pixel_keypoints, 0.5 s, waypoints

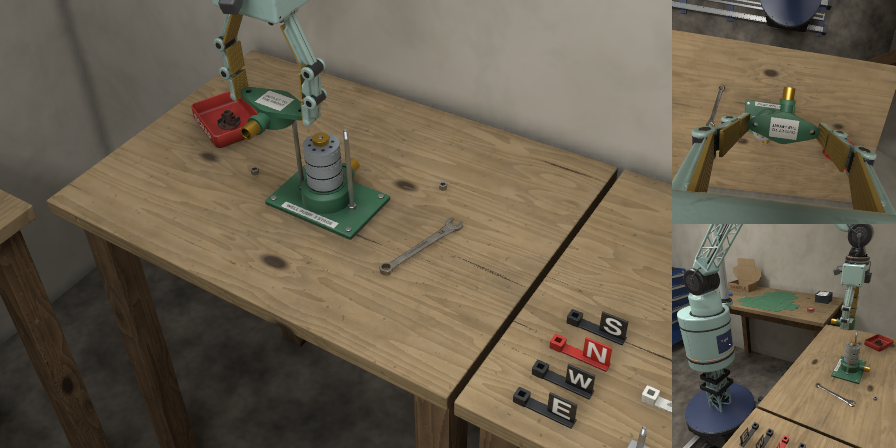R -95 -192 1403, 7 75 66, -82 -34 47, 128. Camera 997, -8 -75 -66

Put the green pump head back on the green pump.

R473230516516348517446312513
